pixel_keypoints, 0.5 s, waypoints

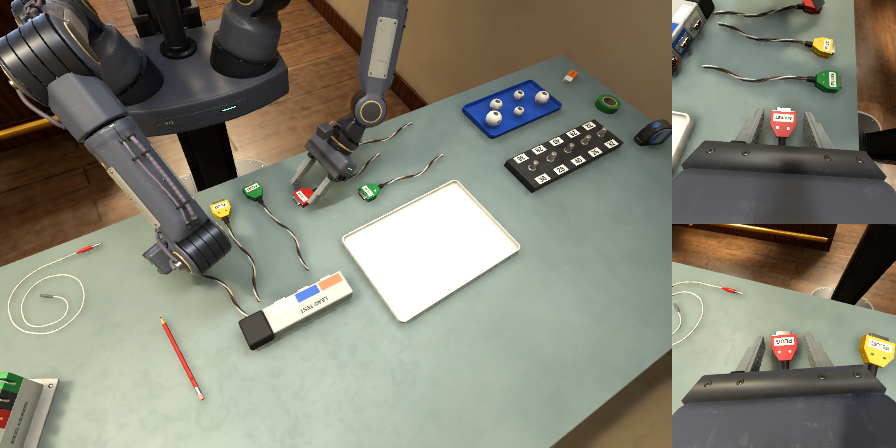R -343 36 798, -60 0 80, 60 -65 46, 56. L -69 -77 889, -61 72 34, -60 -69 40, 56. Camera 1543, 6 -54 -84

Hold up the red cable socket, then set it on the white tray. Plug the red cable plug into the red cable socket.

R349536519318549519345515515 L500392517460439514477469517
